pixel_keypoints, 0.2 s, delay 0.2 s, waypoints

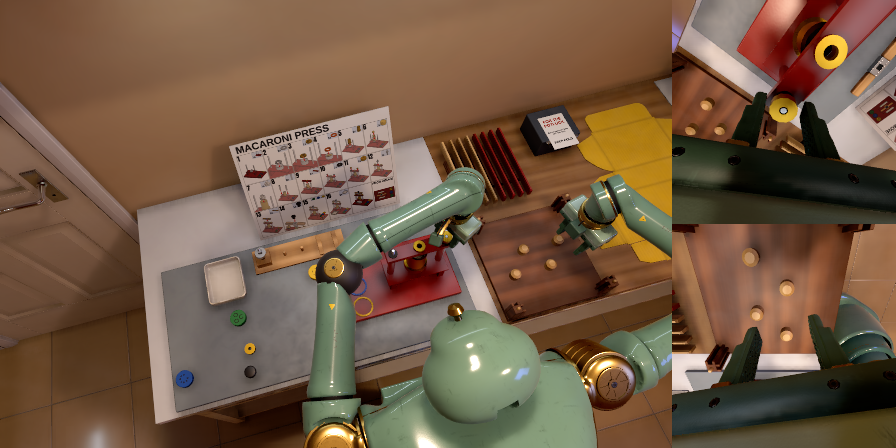R 557 38 1124, 5 43 90, 47 78 -41, 50. L 258 28 1106, 5 44 90, -66 -66 36, 37. Base. Camera 1240, -5 -43 -90

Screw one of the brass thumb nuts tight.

R754489500722505500742540500 L618481500597510496621522504 B500500500
